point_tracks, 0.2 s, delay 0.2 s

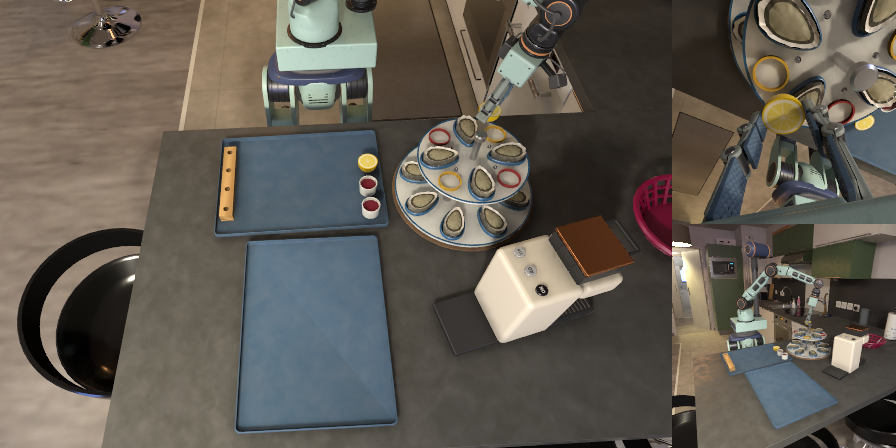R 352 -267 1071, -16 41 90, -64 65 -41, 48. Base. Camera 973, -1 -54 -84
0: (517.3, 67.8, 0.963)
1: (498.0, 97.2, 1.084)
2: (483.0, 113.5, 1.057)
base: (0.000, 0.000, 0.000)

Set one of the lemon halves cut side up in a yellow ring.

0: (527.8, 78.5, 0.978)
1: (507.5, 106.7, 1.099)
2: (493.9, 123.3, 1.071)
